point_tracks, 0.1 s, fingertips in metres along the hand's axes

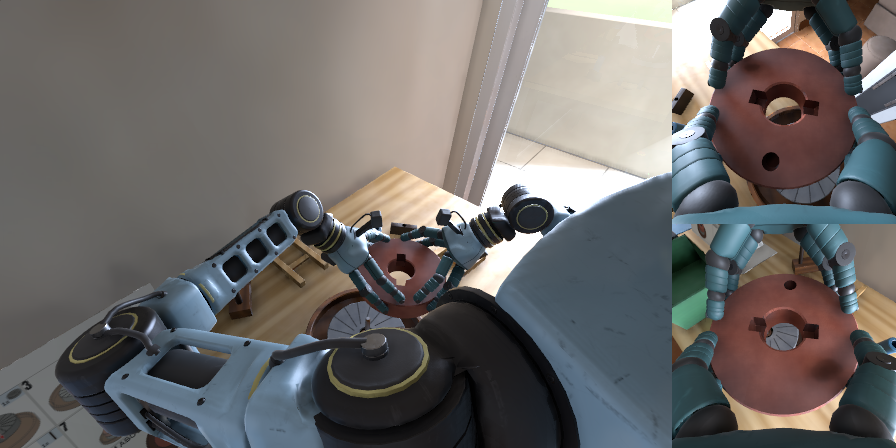R 155 89 681, -72 52 46, -1 -67 74, 112, tips 19 -75 125, 19 75 126, -19 78 124, -19 -78 124. L 95 90 679, 72 48 50, 6 67 -74, 112, tips 19 73 127, 19 -74 127, -19 -77 125, -19 77 125. Base. Camera 737, -3 -73 -68
0: (470.6, 237.5, 0.625)
1: (421.8, 296.9, 0.632)
2: (409.3, 244.3, 0.729)
3 thumb: (0.019, -0.075, 0.125)
4 index: (0.019, 0.075, 0.126)
5 middle: (-0.019, 0.078, 0.124)
6 ring: (-0.019, -0.078, 0.124)
10: (339.6, 241.7, 0.619)
11: (390.3, 298.2, 0.630)
12: (379.0, 245.3, 0.727)
13 thumb: (0.019, 0.073, 0.127)
14 index: (0.019, -0.074, 0.127)
15 middle: (-0.019, -0.077, 0.125)
16 ring: (-0.019, 0.077, 0.125)
base: (0.000, 0.000, 0.000)

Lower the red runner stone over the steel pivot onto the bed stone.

0: (467.8, 236.8, 0.623)
1: (418.3, 296.1, 0.630)
2: (406.6, 243.3, 0.727)
5 middle: (-0.019, 0.030, 0.135)
6 ring: (-0.019, -0.031, 0.135)
10: (343.8, 241.1, 0.617)
11: (395.0, 297.4, 0.628)
12: (383.1, 244.5, 0.725)
15 middle: (-0.019, -0.029, 0.136)
16 ring: (-0.019, 0.029, 0.135)
base: (-0.004, 0.000, -0.012)
